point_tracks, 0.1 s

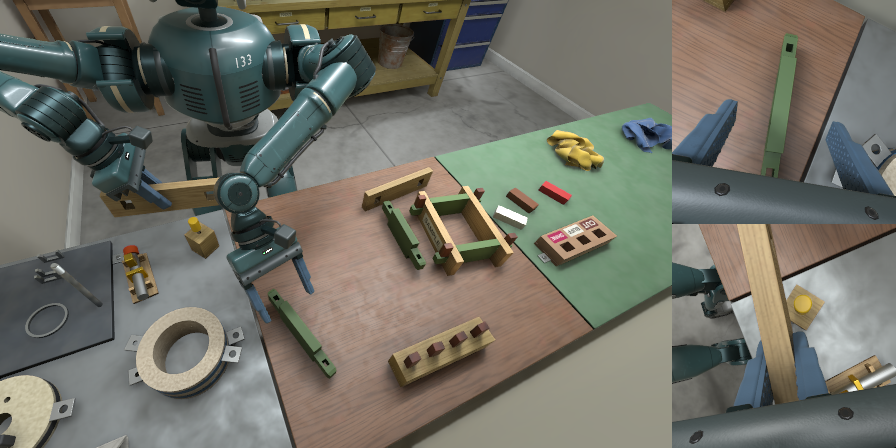R -339 -51 624, 34 51 79, 24 77 -59, 17. L -87 136 563, 33 89 31, -78 45 -43, 80. Base. Camera 634, 8 -62 -78
0: (107.4, 155.6, 0.529)
1: (163.5, 190.2, 0.635)
2: (161.9, 203.8, 0.613)
10: (258.3, 240.6, 0.525)
11: (261.2, 315.5, 0.542)
12: (309.1, 284.4, 0.585)
base: (0.000, 0.000, 0.000)

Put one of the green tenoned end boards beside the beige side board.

0: (107.2, 155.3, 0.529)
1: (163.0, 192.9, 0.630)
2: (162.2, 200.3, 0.618)
10: (258.2, 244.0, 0.530)
11: (262.6, 318.2, 0.546)
12: (309.2, 286.1, 0.590)
